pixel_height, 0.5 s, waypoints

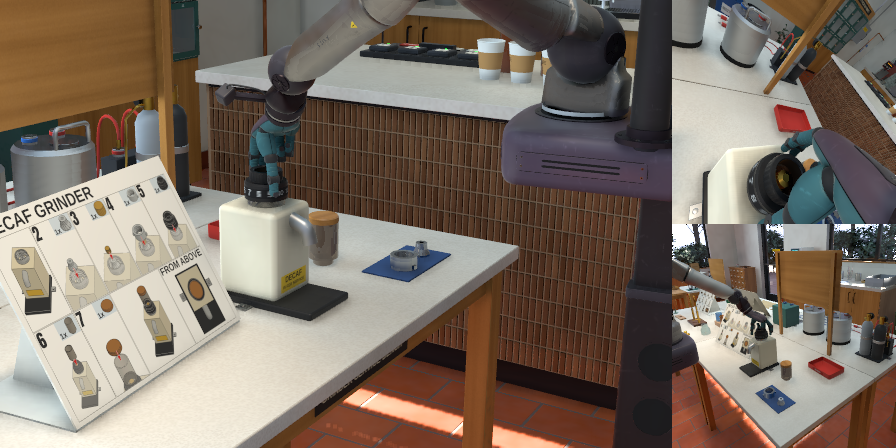R -115 467 1727, 0 100 1, -31 -1 95, 87, tips 15 -5 124, 24 97 126, 6 98 126, -10 41 62, -22 39 56. Base. Camera 675, 0 30 95, 100 -1 0

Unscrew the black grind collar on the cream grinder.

R265180208500574500499t499500500i500501500m499501500r500501503l501500503 B500500500
